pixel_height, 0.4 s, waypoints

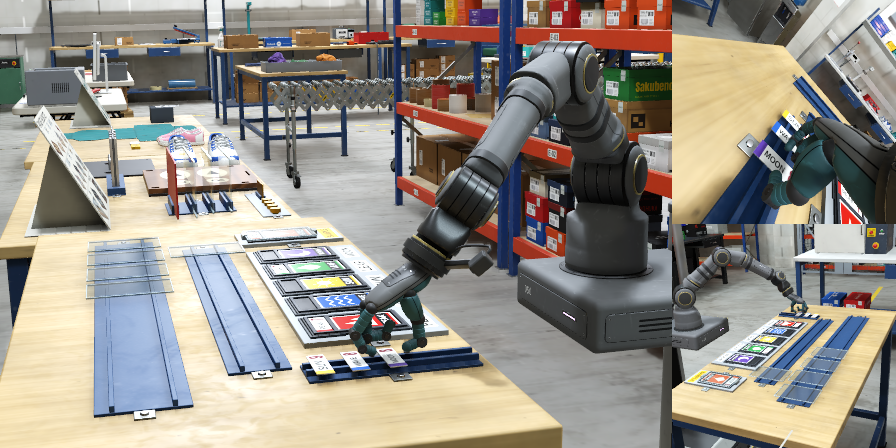R 56 415 1203, 0 100 -1, -97 0 -22, 19, tips 14 17 91, 14 62 92, 5 36 62. Base. Camera 423, 0 20 98, 100 2 0

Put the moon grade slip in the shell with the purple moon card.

R389359001500500500492t500505500i501493500m500500500 B500500500
